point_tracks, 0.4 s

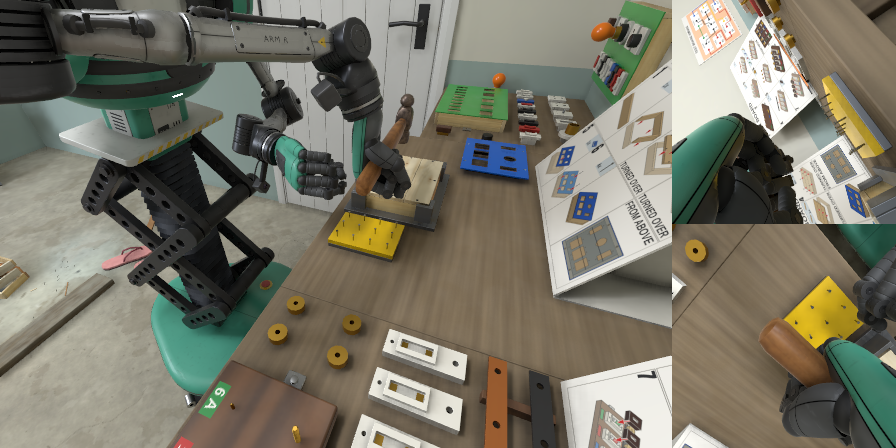R 118 -50 483, 84 53 9, -45 61 66, 0, tips 16 65 103, 21 42 63, 6 40 64, -9 35 62, -18 29 64. L 22 -76 554, 99 9 7, 0 -62 78, 5, tips 17 -31 107, 19 -59 108, 6 -43 74, -10 -40 66, -21 -39 59. Base. Camera 1185, -2 -78 -62
0: (346.4, 146.2, 0.473)
1: (417.4, 185.3, 0.476)
2: (409.3, 194.2, 0.490)
3: (0.016, 0.065, 0.103)
4: (0.021, 0.042, 0.063)
5: (0.006, 0.040, 0.064)
6: (-0.009, 0.035, 0.062)
7: (-0.018, 0.029, 0.064)
10: (278.0, 172.0, 0.546)
11: (347.6, 175.2, 0.563)
12: (348.0, 182.7, 0.544)
13: (0.017, -0.031, 0.107)
14: (0.019, -0.059, 0.108)
15: (0.006, -0.043, 0.074)
16: (-0.010, -0.040, 0.066)
17: (-0.021, -0.039, 0.059)
base: (0.000, 0.000, 0.000)

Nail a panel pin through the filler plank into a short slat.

0: (345.5, 145.7, 0.472)
1: (416.7, 184.4, 0.476)
2: (408.7, 193.2, 0.490)
3: (0.020, 0.084, 0.085)
4: (0.021, 0.039, 0.060)
5: (0.007, 0.041, 0.061)
6: (-0.010, 0.036, 0.056)
7: (-0.016, 0.029, 0.062)
10: (265.7, 210.6, 0.537)
11: (336.9, 214.7, 0.550)
12: (336.4, 222.8, 0.533)
13: (0.017, -0.034, 0.107)
16: (-0.011, -0.040, 0.066)
